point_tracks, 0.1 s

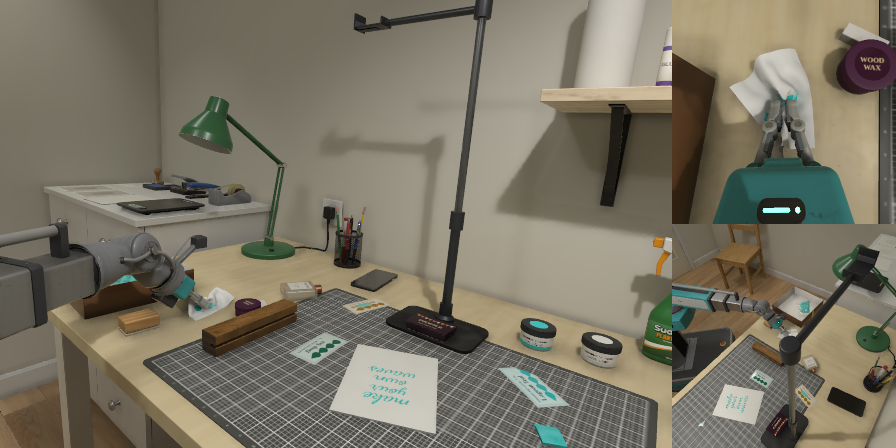R -276 163 831, 36 57 74, 84 16 -52, 3. Camera 358, 6 -98 -20
0: (162.1, 274.3, 0.743)
1: (197.7, 300.5, 0.837)
2: (204.9, 303.4, 0.825)

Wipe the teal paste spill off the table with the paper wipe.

0: (160.8, 275.3, 0.738)
1: (196.2, 301.8, 0.833)
2: (204.3, 305.0, 0.820)
